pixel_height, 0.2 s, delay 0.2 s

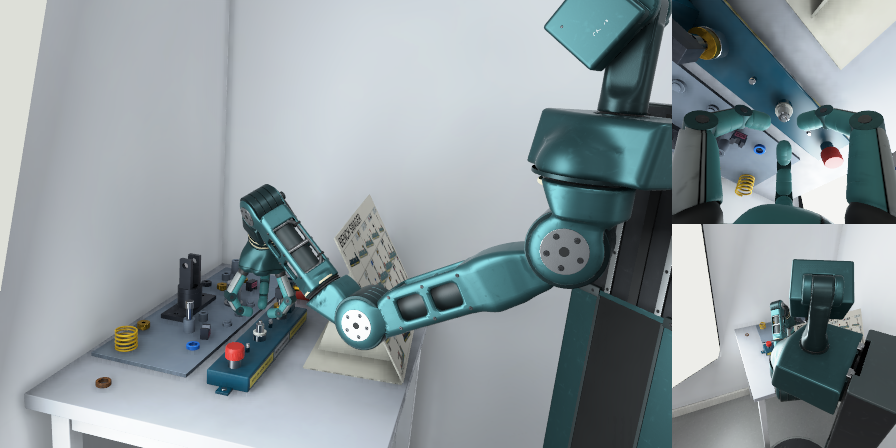R -111 481 1111, 0 100 -1, 2 -1 -100, 34, tips 0 -25 136, 22 13 137, -22 13 136. Base. Camera 563, 2 25 97, 100 -8 0

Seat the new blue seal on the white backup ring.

R258314082500498500501t500499500i501501500m499500500 B500500500
